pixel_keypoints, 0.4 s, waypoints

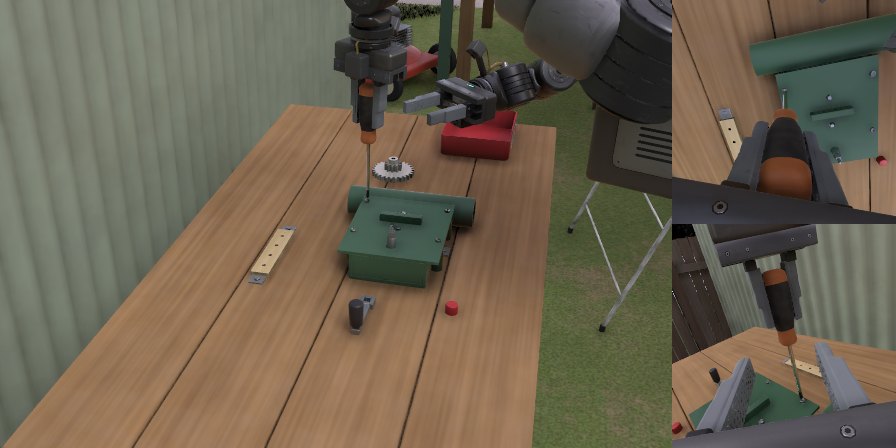R 146 -190 1410, -84 28 -47, -55 -41 73, 54. L 52 -173 1349, -1 88 47, 78 31 -55, 29. Base. Camera 721, -1 -87 -49

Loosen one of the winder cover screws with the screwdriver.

R637311499598342500571322500 L533237501533348506529341499 B500500500
